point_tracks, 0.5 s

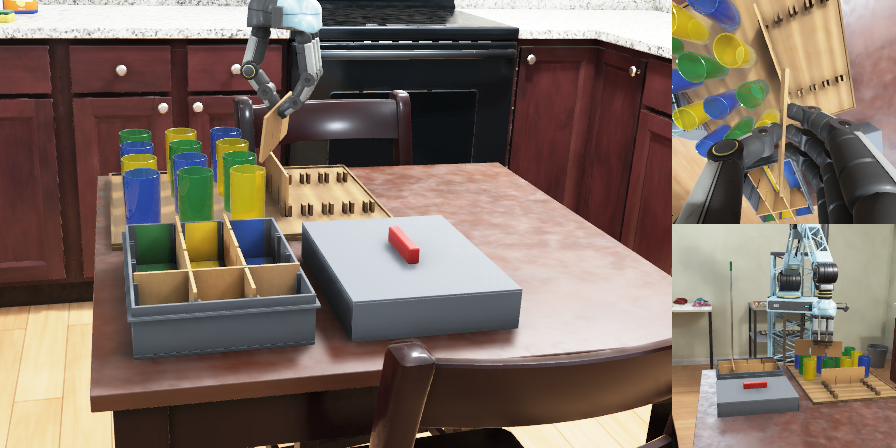R -87 -198 1399, -6 94 34, 99 11 -12, 0, tips 0 -12 175, 30 9 178, 0 10 178, -30 10 178. Camera 1247, 3 -94 -33
0: (283.5, 22.5, 1.358)
1: (274.4, 98.5, 1.400)
2: (286.7, 99.6, 1.398)
3: (0.000, -0.012, 0.175)
4: (0.030, 0.009, 0.178)
5: (0.000, 0.010, 0.178)
6: (-0.030, 0.010, 0.178)

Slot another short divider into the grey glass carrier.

0: (265.7, 30.8, 1.265)
1: (260.0, 111.8, 1.310)
2: (271.1, 113.6, 1.300)
3: (0.000, 0.004, 0.167)
4: (0.030, 0.000, 0.174)
5: (0.000, 0.000, 0.174)
6: (-0.030, 0.001, 0.174)
